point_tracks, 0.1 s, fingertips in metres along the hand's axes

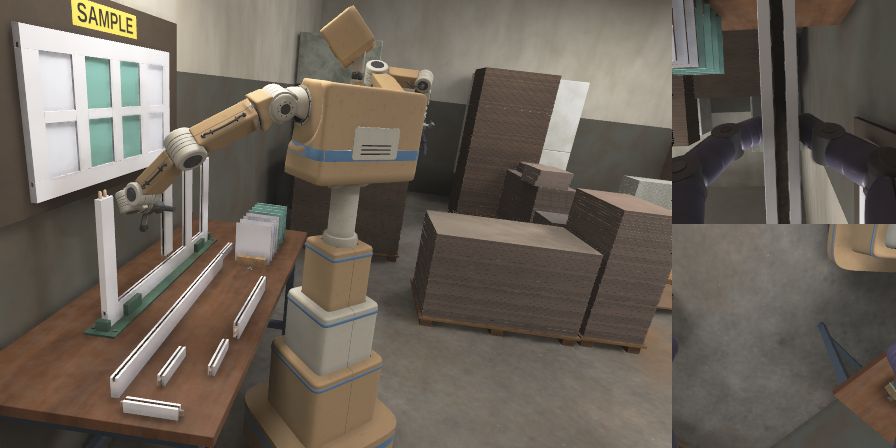R 339 -316 1867, -11 95 30, -79 10 -60, 126, tips 0 -74 146, 0 74 147. L -605 -54 1505, 6 5 100, -99 -14 7, 11, tips 0 13 145, 0 -14 146. Base. Camera 1453, 11 -95 -30
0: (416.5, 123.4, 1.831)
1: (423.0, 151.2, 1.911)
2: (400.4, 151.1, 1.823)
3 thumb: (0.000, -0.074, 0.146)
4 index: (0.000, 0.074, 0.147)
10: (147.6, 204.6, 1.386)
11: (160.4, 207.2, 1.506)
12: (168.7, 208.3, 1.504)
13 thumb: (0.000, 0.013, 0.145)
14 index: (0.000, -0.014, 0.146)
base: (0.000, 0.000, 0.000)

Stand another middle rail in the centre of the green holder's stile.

0: (416.6, 123.4, 1.830)
1: (423.1, 151.2, 1.911)
2: (400.4, 151.1, 1.823)
10: (148.4, 205.4, 1.385)
11: (162.0, 208.0, 1.506)
12: (167.6, 208.7, 1.504)
13 thumb: (0.000, -0.016, 0.129)
14 index: (0.000, 0.029, 0.113)
